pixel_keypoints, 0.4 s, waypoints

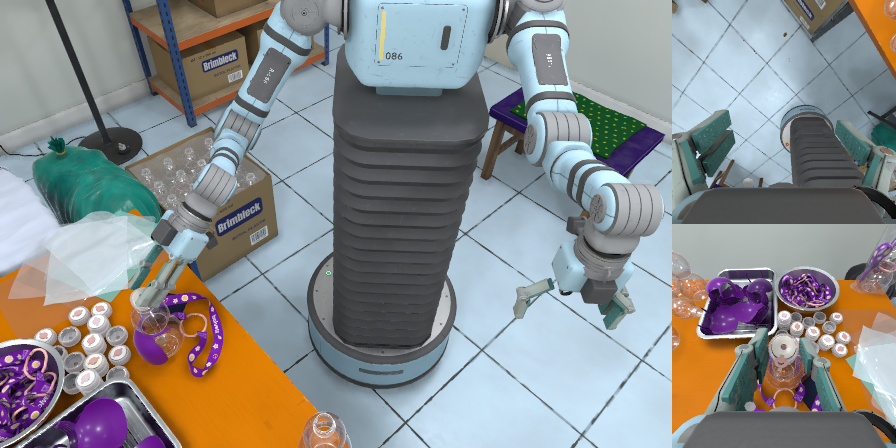R -346 118 911, -58 81 10, -67 -55 50, 39. L 344 140 768, 0 68 73, -100 -4 3, 120. Camera 943, 1 -68 -73

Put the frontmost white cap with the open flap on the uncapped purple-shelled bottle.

R348514502317606501303581495 L752562500
